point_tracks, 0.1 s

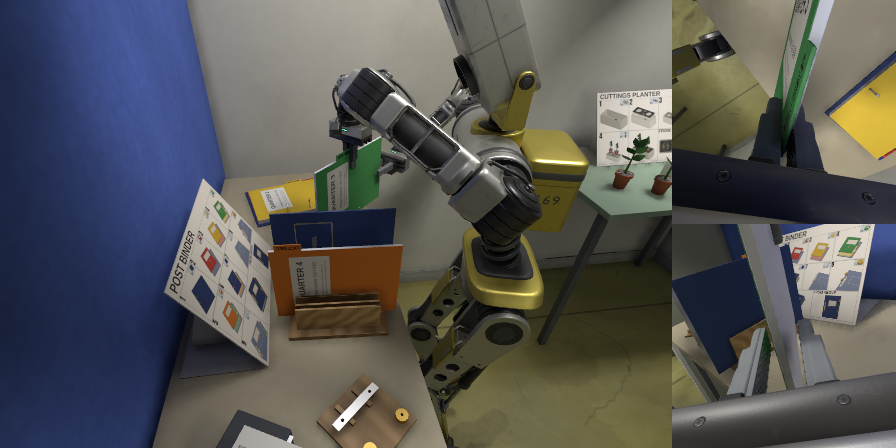R 123 -168 1158, -64 46 -62, -77 -37 52, 26. L 40 -170 1035, 2 81 58, -77 -36 53, 7. Base. Camera 1540, -2 -81 -59
0: (394.5, 156.5, 1.232)
1: (380.1, 171.8, 1.146)
2: (368.1, 167.6, 1.170)
10: (349.4, 121.2, 0.964)
11: (345.5, 161.3, 1.042)
12: (353.0, 163.9, 1.028)
base: (0.000, 0.000, 0.000)

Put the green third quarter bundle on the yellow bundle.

0: (394.5, 156.6, 1.233)
1: (376.6, 170.6, 1.153)
2: (371.4, 168.8, 1.164)
10: (349.4, 120.9, 0.964)
11: (346.5, 161.3, 1.039)
12: (352.2, 163.3, 1.029)
